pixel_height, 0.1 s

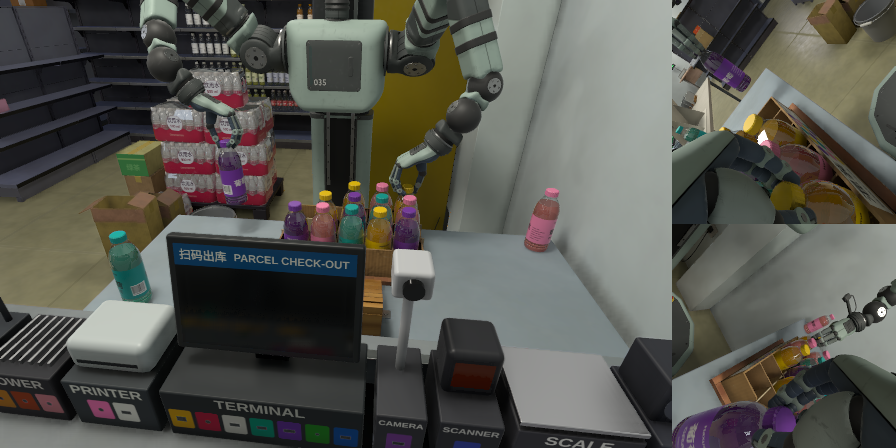R -258 276 872, 6 99 -12, 100 -5 8, 18, tips 13 25 105, 17 54 105, 4 58 106, -10 50 102. L 171 368 819, 0 100 0, 99 0 -12, 19, tips 12 -23 105, 18 -54 105, 3 -57 106, -11 -49 103. Base. Camera 468, 0 49 87, 100 0 0

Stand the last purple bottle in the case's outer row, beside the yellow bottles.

R242139201496497497485t501517495i500491497m500493497r500500500 L407187101500500500501t500500500i500499500m500499501r500499500 B500500500
